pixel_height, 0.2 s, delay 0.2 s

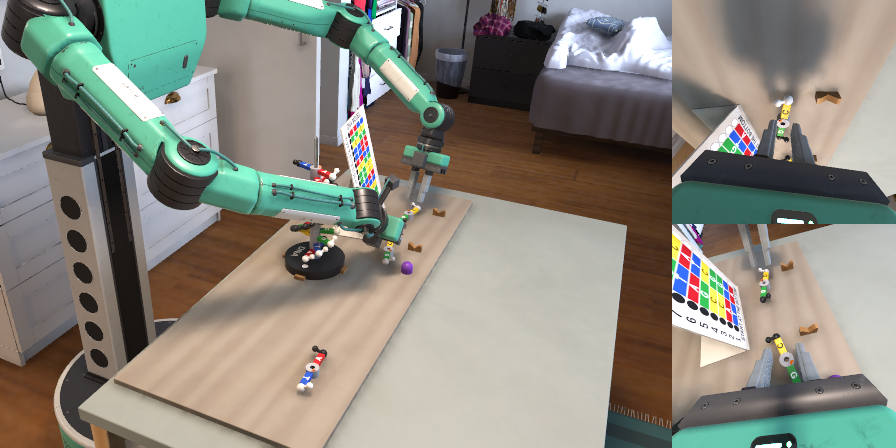R 140 710 1254, 35 67 65, 88 0 -48, 34. L 224 705 1463, -22 93 -30, 81 0 -59, 21. Base. Camera 770, 1 48 88, 100 -3 0

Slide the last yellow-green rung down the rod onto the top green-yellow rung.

R387247032 L414195065 B500500500
